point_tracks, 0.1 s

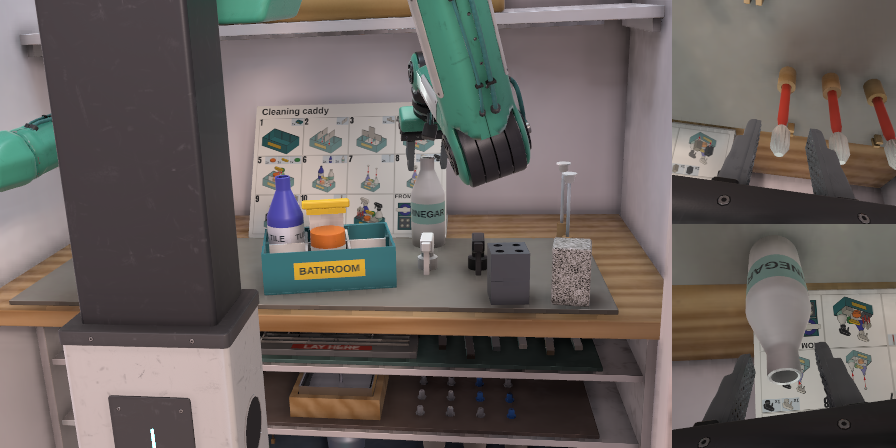R 176 -119 1517, 3 72 70, -100 6 -2, 52. L -314 -50 1474, 14 75 65, -98 -1 22, 40. Base. Camera 1287, -5 -96 -28
0: (429.6, 110.8, 1.433)
1: (444.6, 160.3, 1.518)
2: (407.4, 162.5, 1.516)
10: (149.6, 144.5, 1.396)
11: (153.5, 196.5, 1.480)
12: (183.0, 196.5, 1.467)
base: (0.000, 0.000, 0.000)

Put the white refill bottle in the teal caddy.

0: (429.7, 110.7, 1.433)
1: (434.4, 160.8, 1.517)
2: (417.7, 161.8, 1.516)
10: (149.6, 144.4, 1.396)
11: (153.5, 196.4, 1.480)
12: (183.0, 196.4, 1.467)
